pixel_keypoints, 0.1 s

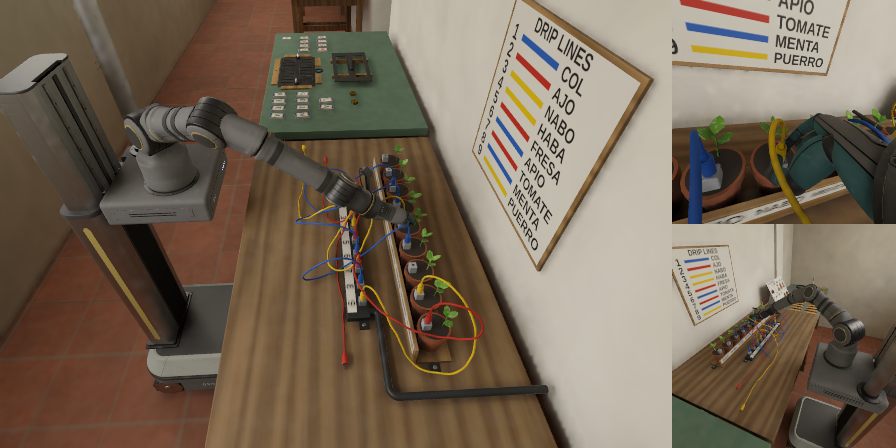R 176 -10 1006, 38 23 90, 82 36 -44, 2, tips 19 29 90, 16 49 91, 5 38 53. Base. Camera 1613, 0 -71 -70

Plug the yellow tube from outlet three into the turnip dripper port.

R554472509562493505567496508t500520488i503482488m500499501 B500500500
